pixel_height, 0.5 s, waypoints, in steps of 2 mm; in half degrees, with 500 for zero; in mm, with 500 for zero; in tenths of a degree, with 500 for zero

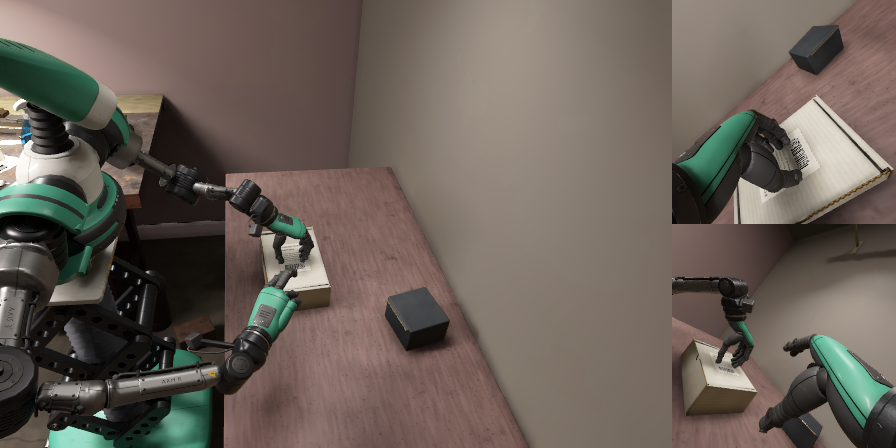R -68 750 669, 27 64 72, 23 -77 60, 96, tips 15 -13 123, 24 106 124, 6 106 125, -10 41 66, -21 39 59. L -61 847 906, 5 100 -1, -99 4 -15, 39, tips 18 -16 126, 21 -70 125, 4 -70 126, -12 -70 121, -28 -72 110. Base. Camera 1805, 4 63 78, 100 -6 0

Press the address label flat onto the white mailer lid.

R281299527t500500500i500499500m500500500r500500500l499500500 L293267467500500500492t497491499i500501500m500500500r500500500l500500500 B500500500
